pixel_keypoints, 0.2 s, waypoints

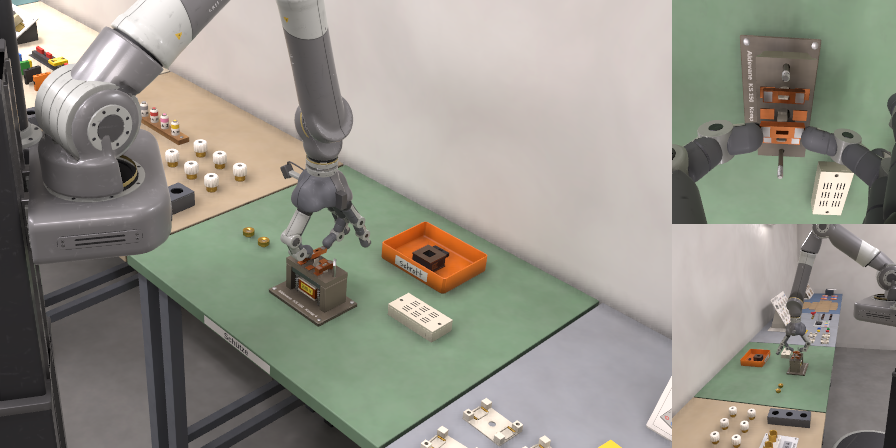R -35 50 1856, -5 86 52, 73 -32 60, 31, tips 0 -30 158, 30 100 175, 0 25 160, -30 100 175. Base. Camera 1123, 4 -85 -52

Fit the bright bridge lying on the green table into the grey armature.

R483458501474543503488532498t500505498i500500500m500491496r500500500 B500500500
